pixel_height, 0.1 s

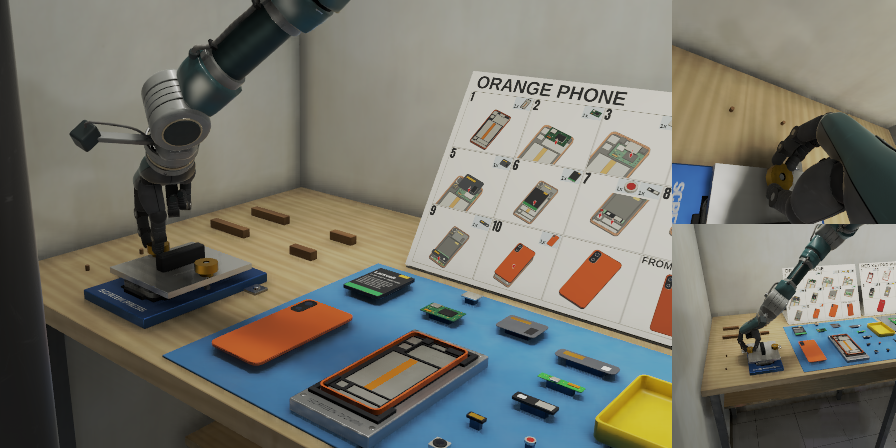R -237 353 981, 0 100 1, -40 -1 92, 19, tips 16 32 123, 24 65 125, 6 68 125, -9 40 59, -21 39 53. Base. Camera 409, 0 31 95, 100 -1 0

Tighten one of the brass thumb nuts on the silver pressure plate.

R155241056500521500485t501518494i499490497m500487495r499501498l500501498 B500500500
